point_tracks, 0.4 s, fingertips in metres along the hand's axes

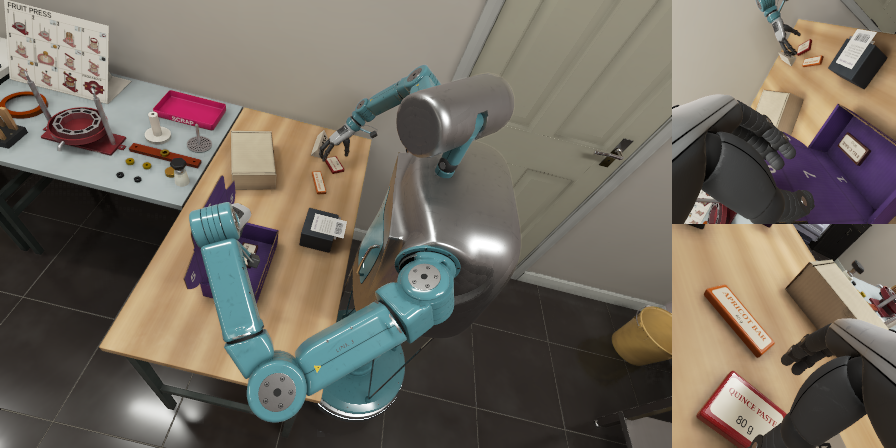R -3 -280 1528, -17 62 76, -89 23 -39, 89, tips 15 -6 125, 21 99 126, 4 99 125. L -239 32 838, -40 51 76, -27 73 -63, 35, tips 15 -22 124, 22 -72 125, 4 -72 125. Base. Camera 1070, 16 -61 -77
0: (339.6, 131.1, 1.436)
1: (346.0, 152.7, 1.549)
2: (322.2, 156.8, 1.507)
3 thumb: (0.015, -0.006, 0.125)
4 index: (0.021, 0.099, 0.126)
5 middle: (0.004, 0.099, 0.125)
10: (240.1, 208.6, 0.747)
11: (223.4, 246.6, 0.821)
12: (234.3, 228.3, 0.855)
13 thumb: (0.015, -0.022, 0.124)
14 index: (0.022, -0.072, 0.125)
15 middle: (0.004, -0.072, 0.125)
base: (0.000, 0.000, 0.000)

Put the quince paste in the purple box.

0: (338.9, 134.3, 1.452)
1: (345.5, 155.2, 1.566)
2: (321.9, 159.6, 1.524)
3 thumb: (0.015, -0.005, 0.124)
10: (240.1, 208.6, 0.747)
11: (223.4, 246.6, 0.821)
12: (234.3, 228.4, 0.855)
13 thumb: (0.015, -0.022, 0.125)
14 index: (0.022, -0.072, 0.126)
15 middle: (0.004, -0.071, 0.125)
